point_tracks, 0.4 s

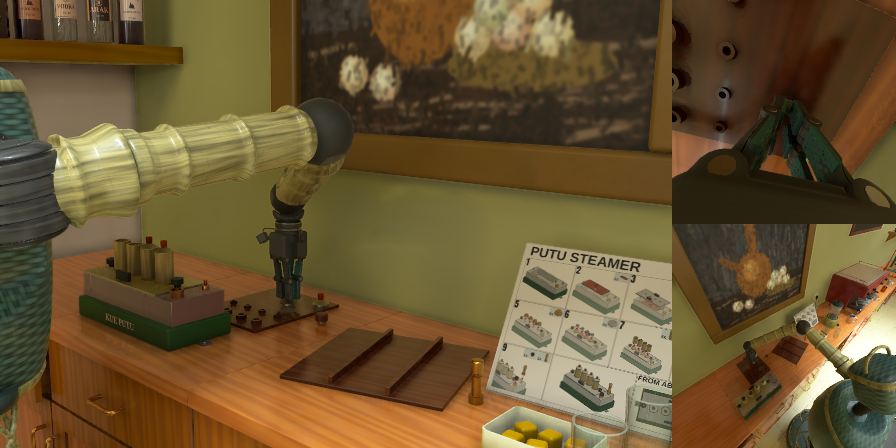R -115 162 1785, -1 98 18, 68 -13 73, 9. Base. Camera 536, 1 -98 -19
0: (287.4, 241.7, 1.762)
1: (282.8, 291.5, 1.774)
2: (291.6, 289.2, 1.795)
base: (0.000, 0.000, 0.000)

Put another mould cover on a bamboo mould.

0: (287.0, 238.9, 1.761)
1: (282.9, 288.7, 1.773)
2: (290.9, 286.6, 1.793)
